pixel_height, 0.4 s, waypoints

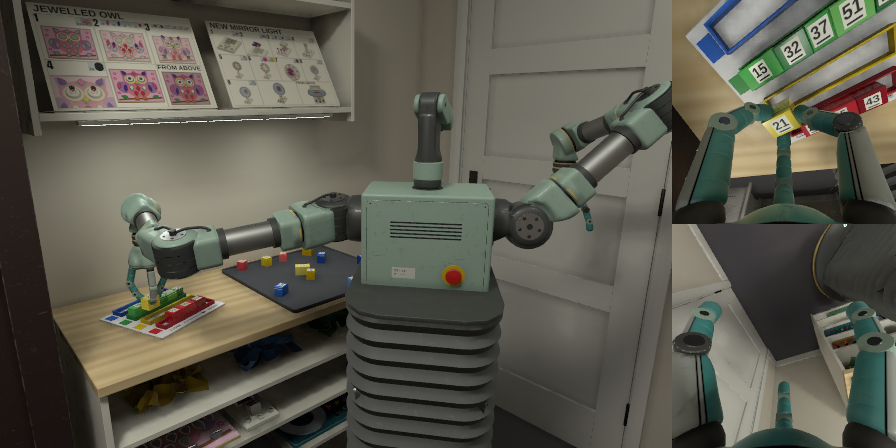R 622 346 1301, 0 100 0, -98 0 19, 142, tips 0 -82 147, 71 41 147, -71 41 147. L -503 507 1196, 0 100 0, 49 0 87, 29, tips 0 21 146, 19 -12 146, -20 -12 146. Base. Camera 584, 0 25 97, 100 1 0

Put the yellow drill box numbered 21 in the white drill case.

R557224238500500500500 L151302057500500500486t500494497i488505495m511504496 B500500500
